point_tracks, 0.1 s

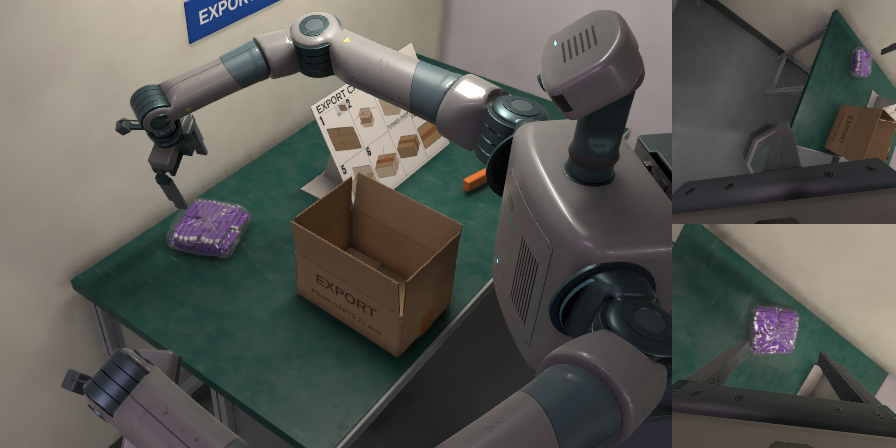R -317 -103 1663, 11 44 89, 24 -88 41, 128. L -226 279 1090, 4 37 93, 8 -93 37, 0. Base. Camera 1204, 0 -77 -64
0: (174.0, 146.6, 1.556)
1: (179.3, 205.2, 1.633)
2: (200.8, 147.5, 1.693)
10: (155.9, 405.1, 0.978)
11: (178.4, 410.3, 1.093)
12: (176.3, 424.6, 1.086)
base: (0.000, 0.000, 0.000)

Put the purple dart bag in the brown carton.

0: (178.7, 172.0, 1.597)
1: (183.7, 228.1, 1.673)
2: (203.8, 170.8, 1.734)
10: (155.9, 405.2, 0.978)
11: (178.5, 410.3, 1.093)
12: (176.3, 424.8, 1.086)
